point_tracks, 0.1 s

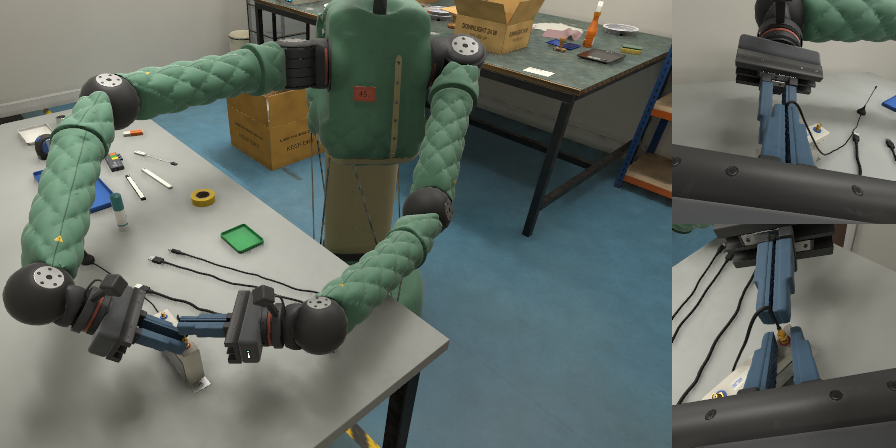R -253 187 768, 80 43 43, 13 57 -81, 15. L -233 159 750, -100 1 3, 2 -57 82, 2. Camera 689, 2 -82 -57
0: (101.9, 314.0, 0.717)
1: (178.6, 331.5, 0.782)
2: (175.7, 348.4, 0.754)
10: (262.4, 324.6, 0.746)
11: (188.1, 319.4, 0.759)
12: (184.3, 329.7, 0.741)

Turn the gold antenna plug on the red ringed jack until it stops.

0: (100.0, 328.8, 0.691)
1: (176.4, 335.5, 0.773)
2: (178.7, 344.5, 0.758)
10: (262.7, 324.4, 0.747)
11: (188.5, 319.1, 0.760)
12: (184.5, 330.1, 0.741)
